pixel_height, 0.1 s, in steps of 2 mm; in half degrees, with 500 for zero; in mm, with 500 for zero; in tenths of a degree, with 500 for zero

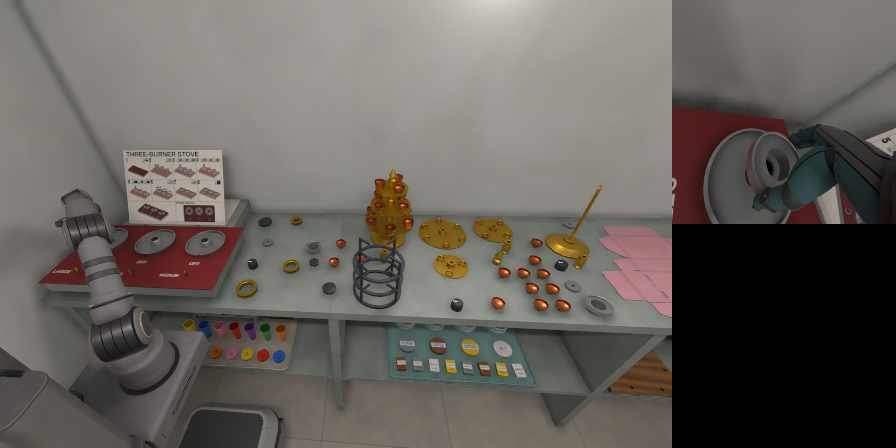R -914 683 876, 0 100 -2, -54 1 84, 76, tips 15 5 105, 18 94 102, 5 92 106. Base. Camera 1678, -3 61 79, 100 4 0

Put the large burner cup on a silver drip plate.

R102232496501500500485t499514500i499494502m501492501 B500500500
